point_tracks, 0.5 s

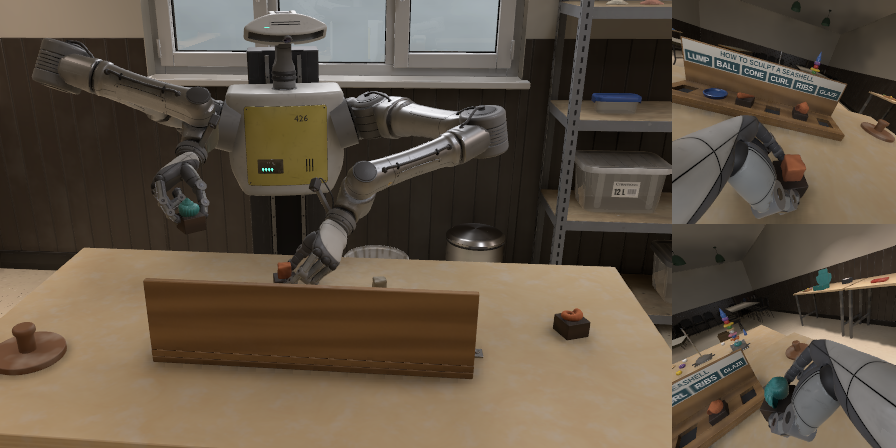R -287 -18 1277, 43 83 -36, -83 21 -52, 25, tips 14 21 134, 16 75 136, 7 49 68, -11 47 60. L -96 107 1313, -74 67 10, -20 -36 91, 25, tips 14 -20 134, 17 -75 135, 7 -47 75, -11 -44 67. Base. Camera 601, -1 -93 -36
0: (165.8, 164.3, 1.320)
1: (197.8, 211.2, 1.289)
2: (175.8, 215.8, 1.265)
3: (0.014, 0.021, 0.134)
4: (0.016, 0.075, 0.136)
5: (0.007, 0.049, 0.068)
6: (-0.011, 0.047, 0.060)
10: (331.1, 236.7, 1.301)
11: (285.3, 272.1, 1.334)
12: (288.4, 281.8, 1.293)
13: (0.014, -0.020, 0.134)
14: (0.017, -0.075, 0.135)
15: (0.007, -0.047, 0.075)
16: (-0.011, -0.044, 0.067)
base: (0.000, 0.000, 0.000)

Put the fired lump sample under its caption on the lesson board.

0: (165.8, 164.1, 1.320)
1: (194.1, 211.8, 1.285)
2: (179.4, 214.9, 1.269)
3: (0.013, 0.037, 0.131)
4: (0.019, 0.060, 0.131)
5: (0.007, 0.048, 0.068)
6: (-0.011, 0.046, 0.061)
10: (352.0, 220.4, 1.274)
11: (306.6, 262.8, 1.283)
12: (313.0, 269.4, 1.258)
13: (0.015, -0.036, 0.132)
14: (0.018, -0.060, 0.131)
15: (0.007, -0.047, 0.069)
16: (-0.011, -0.045, 0.061)
